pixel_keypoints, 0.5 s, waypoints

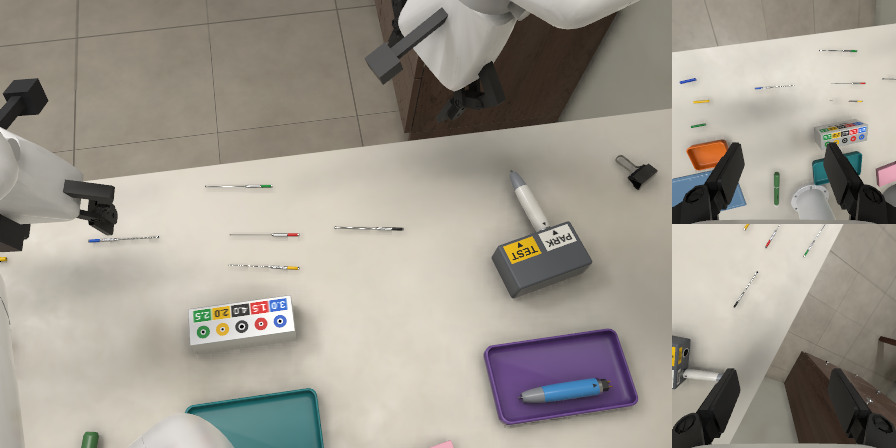R 98 -163 723, -23 38 90, -57 -80 19, 89. L -273 -5 649, 12 29 95, 99 -5 -11, 82. Camera 768, 0 -42 -91

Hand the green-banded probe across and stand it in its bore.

R631170500 L214414604309468580284450583
